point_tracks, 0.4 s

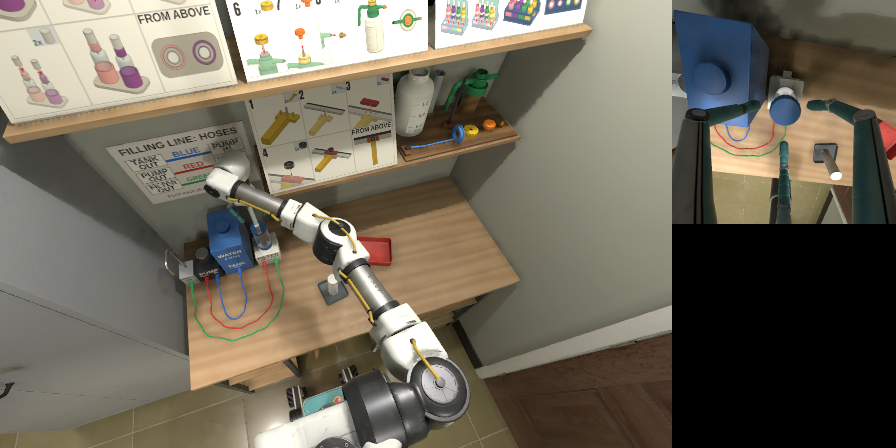R -295 -8 1098, 0 54 84, 100 6 -4, 80, tips 0 -46 199, 40 23 199, -40 23 199. Camera 2018, 0 -54 -84
0: (246.3, 201.1, 0.997)
1: (240.9, 220.0, 1.100)
2: (267.8, 221.7, 1.096)
3: (0.000, -0.046, 0.199)
4: (0.040, 0.023, 0.199)
5: (-0.040, 0.023, 0.199)

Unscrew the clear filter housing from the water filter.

0: (248.0, 204.3, 1.013)
1: (243.7, 222.7, 1.115)
2: (268.0, 224.3, 1.112)
3: (0.000, -0.041, 0.199)
4: (0.034, 0.019, 0.199)
5: (-0.034, 0.019, 0.199)
